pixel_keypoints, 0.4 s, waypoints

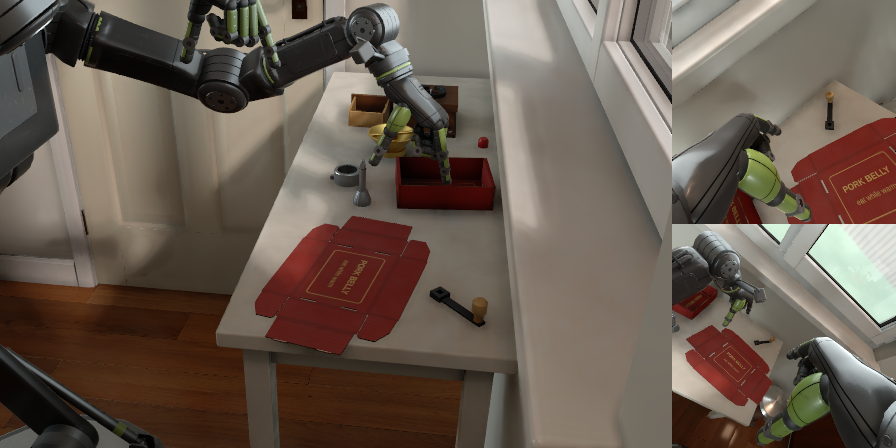R -136 -216 978, 0 87 50, 99 8 -14, 71, tips 15 -12 123, 16 105 124, 6 44 75, -10 40 66, -21 39 60. L 116 -87 1175, -16 92 35, -93 -26 26, 71, tips 15 12 123, 16 -105 124, 6 -44 75, -10 -40 66, -21 -39 60. Base. Camera 663, 0 -87 -50

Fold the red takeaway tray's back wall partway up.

R401165525373304512438301534t500504501i499496501m500500500r500500500l500500499 L590321489549425488601445490t500494501i499506501m500500499r500501500l501500500 B500500500
